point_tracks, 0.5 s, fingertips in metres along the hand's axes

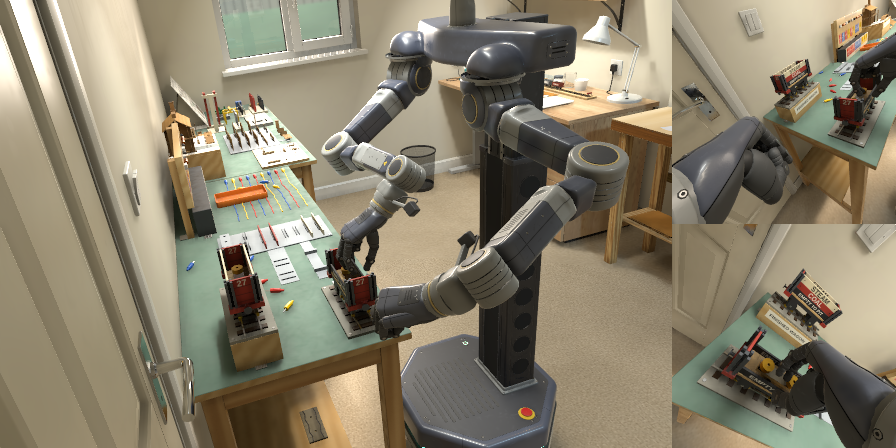R 55 99 1199, 3 90 43, -96 14 -24, 19, tips 15 31 125, 24 65 125, 6 65 125, -10 40 66, -21 39 59. L 105 183 923, -3 68 74, 97 20 -15, 0, tips 21 -44 81, 17 -48 125, 6 -44 74, -10 -40 66, -22 -39 60. Base. Camera 719, -11 -89 -43
0: (358.6, 218.6, 1.147)
1: (366.9, 264.5, 1.203)
2: (351.0, 267.2, 1.194)
3 thumb: (0.015, 0.031, 0.125)
4 index: (0.024, 0.065, 0.125)
5 middle: (0.006, 0.065, 0.125)
6 ring: (-0.010, 0.040, 0.066)
7 little: (-0.021, 0.039, 0.059)
10: (402.2, 286.2, 0.834)
11: (399.5, 327.2, 0.921)
12: (388.5, 324.6, 0.924)
13 thumb: (0.021, -0.044, 0.081)
14 index: (0.017, -0.048, 0.125)
15 middle: (0.006, -0.044, 0.074)
16 ring: (-0.010, -0.040, 0.066)
17 little: (-0.022, -0.039, 0.060)
base: (0.000, 0.000, 0.000)

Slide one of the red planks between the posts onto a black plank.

0: (351.5, 192.1, 1.133)
1: (359.7, 239.7, 1.189)
2: (344.5, 242.1, 1.180)
4 index: (0.024, 0.062, 0.125)
5 middle: (0.006, 0.062, 0.125)
10: (402.4, 286.1, 0.834)
11: (399.7, 327.1, 0.921)
12: (388.6, 324.5, 0.924)
